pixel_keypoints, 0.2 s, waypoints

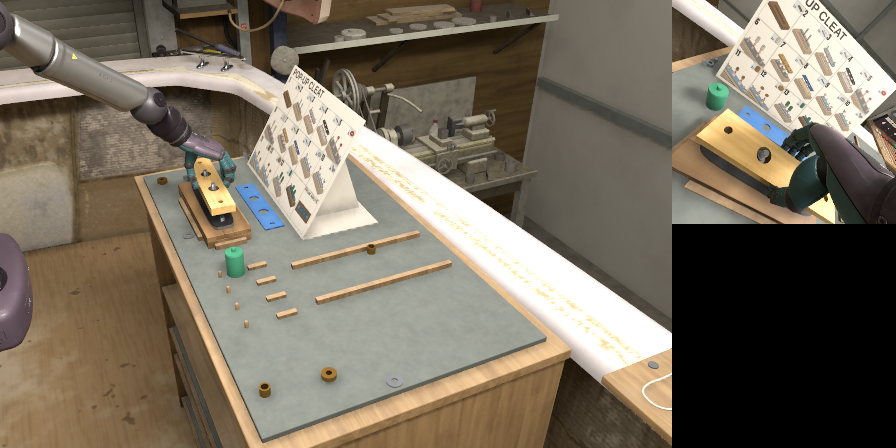R -294 -100 1484, -1 85 52, 92 -20 34, 49, tips 15 15 124, 21 79 126, 4 79 126, -12 79 122, -28 75 109. Base. Camera 792, 0 -85 -52

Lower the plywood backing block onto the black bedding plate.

R368363501361438503384431500t501517497i500490499m500493499r500497500l500500500 B501500500
